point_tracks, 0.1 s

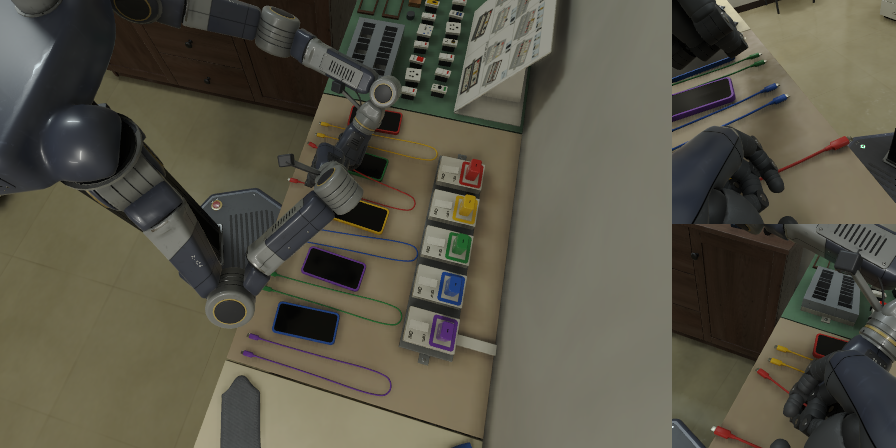R -57 -124 874, -39 21 90, 28 -90 33, 10, tips 17 29 106, 18 65 108, 6 43 74, -10 40 66, -22 39 60. L -13 -173 1004, -37 19 91, 34 -88 33, 11, tips 17 -28 106, 17 -65 108, 6 -44 74, -10 -41 66, -21 -39 59. Base. Camera 920, -4 -36 -93
0: (330.1, 150.7, 0.767)
1: (309.1, 175.8, 0.869)
2: (312.9, 165.1, 0.879)
3: (0.017, 0.029, 0.106)
4: (0.018, 0.065, 0.108)
5: (0.006, 0.043, 0.074)
6: (-0.010, 0.040, 0.066)
7: (-0.022, 0.039, 0.060)
10: (348.0, 141.9, 0.895)
11: (332.3, 154.6, 1.009)
12: (328.3, 164.0, 0.999)
13: (0.017, -0.028, 0.106)
14: (0.017, -0.065, 0.108)
15: (0.006, -0.044, 0.074)
16: (-0.010, -0.041, 0.066)
17: (-0.021, -0.039, 0.059)
base: (0.000, 0.000, 0.000)

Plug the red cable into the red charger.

0: (330.2, 151.0, 0.767)
1: (309.2, 176.0, 0.869)
2: (313.0, 165.3, 0.879)
5: (0.006, 0.044, 0.075)
6: (-0.009, 0.040, 0.066)
7: (-0.021, 0.039, 0.060)
10: (355.5, 135.1, 0.881)
11: (340.9, 147.5, 0.997)
12: (335.7, 156.6, 0.988)
15: (0.006, -0.044, 0.075)
17: (-0.021, -0.039, 0.058)
